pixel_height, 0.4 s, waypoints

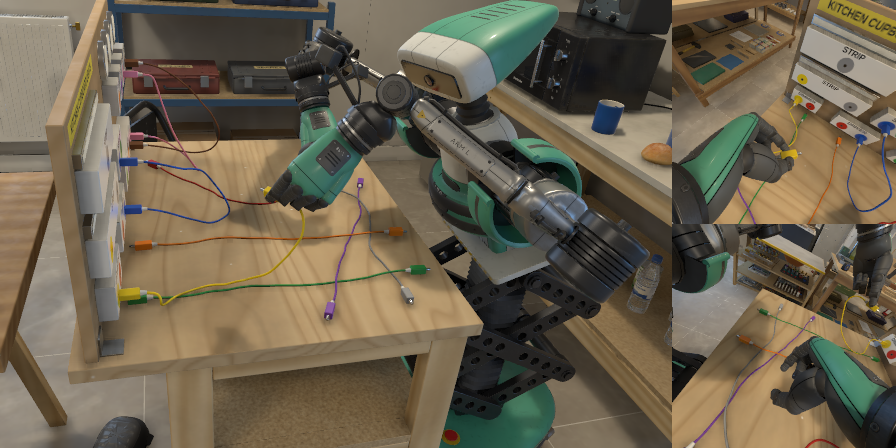R 46 489 1032, 23 97 4, 16 1 -99, 18, tips 15 24 124, 15 70 125, 6 43 74, -10 40 66, -21 39 59. L -51 392 769, -50 71 49, 44 -28 86, 0, tips 15 -37 124, 16 -60 125, 6 -45 63, -10 -43 56, -22 -42 51. Base. Camera 569, 4 50 87, 100 -9 0

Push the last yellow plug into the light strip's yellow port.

R375210037507491466501t500500500i499500500m500500500r500500500l500501499 L225218169504454498499t502485495i503516494m500500500r500500500l500500500 B500500500
